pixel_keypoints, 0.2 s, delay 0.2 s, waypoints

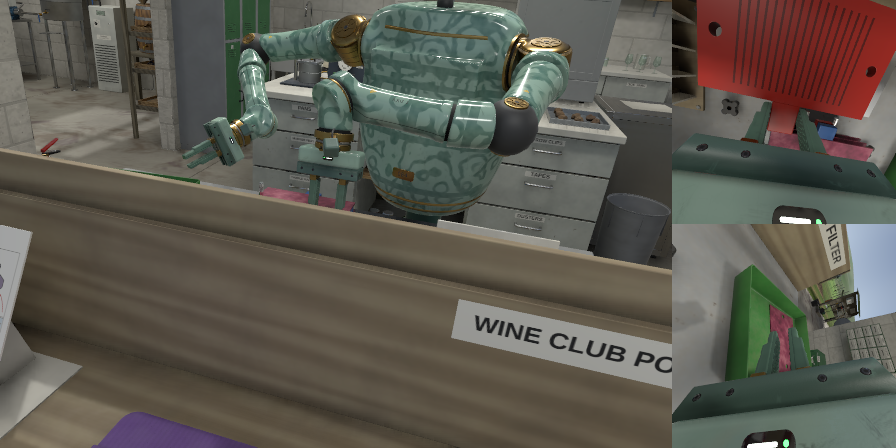R -348 -153 1211, -75 52 -42, -34 -83 -43, 14. L -20 -17 926, -11 96 26, -96 -18 23, 36. Base. Camera 527, 7 -90 -42

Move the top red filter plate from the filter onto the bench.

R417379519386417496381398495 L495463516476552513499560516 B500500500
